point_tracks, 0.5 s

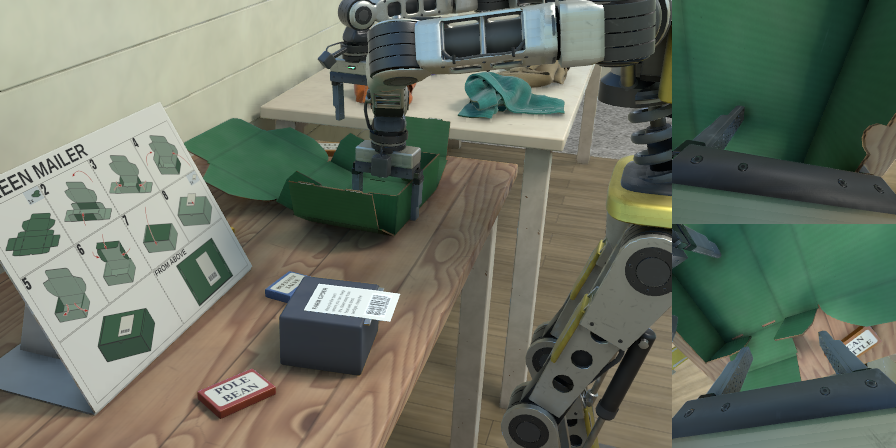R 50 -218 1690, 4 91 40, -82 -20 54, 90. L 94 -30 1557, -1 92 40, 91 17 -37, 102. Base. Camera 612, 0 -92 -40
0: (357.5, 57.3, 1.642)
1: (382.4, 119.4, 1.660)
2: (337.2, 112.5, 1.719)
10: (387.3, 146.2, 1.508)
11: (416.1, 212.5, 1.534)
12: (355.0, 201.9, 1.579)
base: (0.000, 0.000, 0.000)

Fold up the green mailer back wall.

0: (354.5, 58.8, 1.648)
1: (378.5, 120.5, 1.677)
2: (329.1, 113.8, 1.717)
10: (385.3, 150.9, 1.512)
11: (416.3, 216.3, 1.535)
12: (355.4, 207.7, 1.582)
